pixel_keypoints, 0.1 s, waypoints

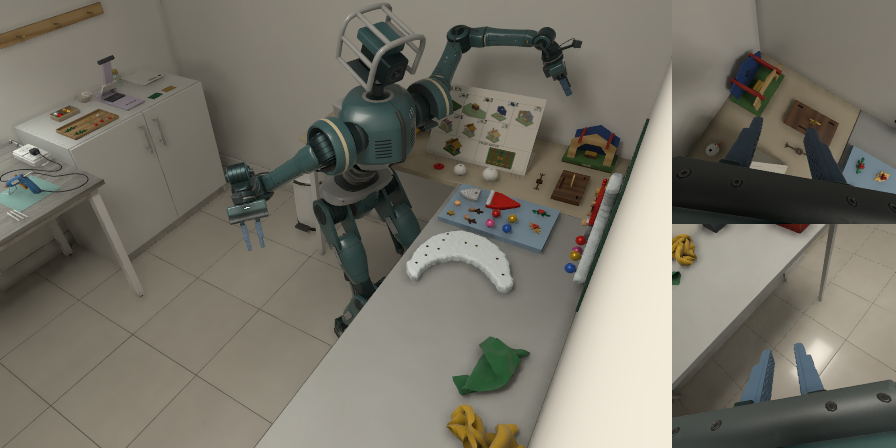R -229 60 1394, 24 97 -3, -96 23 -18, 25. L 837 -490 1769, 58 71 41, -26 64 -73, 50. Base. Camera 1148, -6 -77 -64

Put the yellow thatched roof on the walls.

R409469500427527500412533500 L716255500730303500728291500 B402475554
